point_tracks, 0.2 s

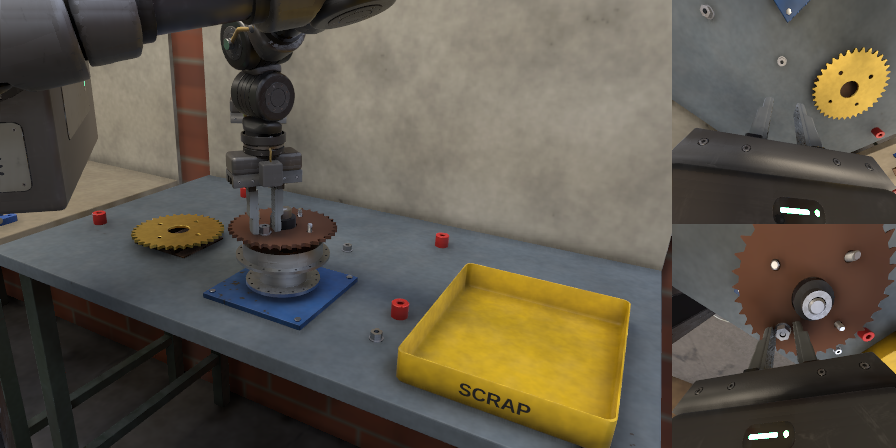R -115 1 892, -3 93 36, 91 -12 39, 26. L -161 -141 1143, -3 93 36, -99 2 -16, 30. Base. Camera 471, 3 -93 -36
0: (263.0, 151.3, 0.848)
1: (250.6, 225.1, 0.883)
2: (277.9, 221.7, 0.900)
10: (257.0, 97.1, 1.099)
11: (245.9, 155.4, 1.139)
12: (270.0, 155.3, 1.147)
base: (0.000, 0.000, 0.000)

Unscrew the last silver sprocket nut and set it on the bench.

0: (262.5, 151.3, 0.849)
1: (257.7, 223.2, 0.892)
2: (270.0, 223.5, 0.892)
10: (257.0, 97.0, 1.099)
11: (245.9, 155.4, 1.139)
12: (270.0, 155.3, 1.147)
